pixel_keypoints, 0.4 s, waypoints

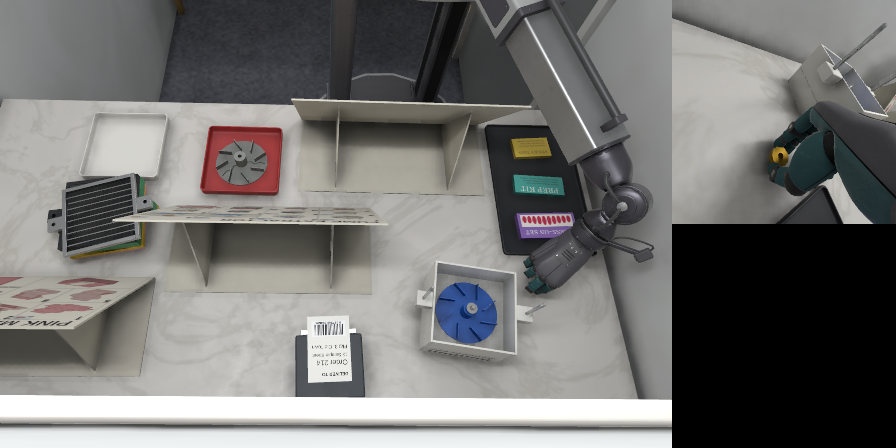R 418 120 926, -3 40 92, -77 58 -28, 20, tips 15 29 122, 23 63 123, 6 64 123, -8 30 76, -18 32 67. Base. Camera 902, 3 -40 -92

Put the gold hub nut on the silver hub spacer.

R737554479710577480702588484t500510497i499495499m500494499r500499494l502500494 B500500500
